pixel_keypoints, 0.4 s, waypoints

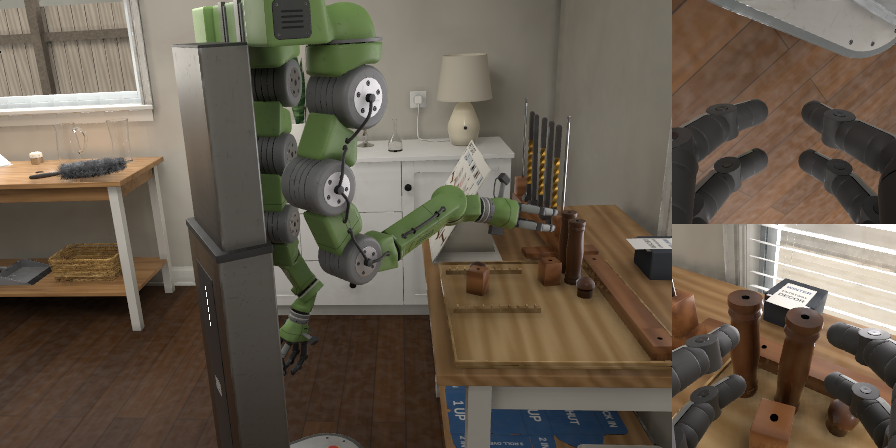R 490 -15 1430, 94 11 32, 30 15 -94, 54, tips 19 -35 147, 18 35 147, -18 35 146, -18 -35 146. L -149 421 1756, -26 95 14, -67 -8 -73, 20, tips 18 18 146, 18 -18 146, -18 -18 146, -18 18 146. Base. Camera 1402, -5 -95 -31

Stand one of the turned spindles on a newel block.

R674494498710497495726510500i500500500m500500500r500500500 L459656500t500500500i500500500m500500500r500500500 B500500500
